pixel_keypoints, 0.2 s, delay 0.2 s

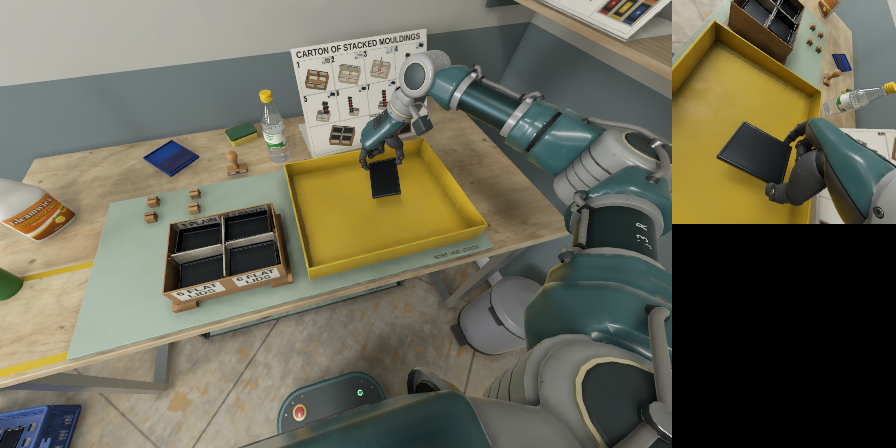R 117 -153 651, 29 47 83, -96 13 26, 43, tips 15 8 124, 15 88 125, 6 45 63, -10 43 56, -22 42 51. Base. Camera 580, 0 -56 -83

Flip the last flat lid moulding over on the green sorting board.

R500348507528400495512398509t500513499i501486499m500500500r500500500l501500500 B500500500
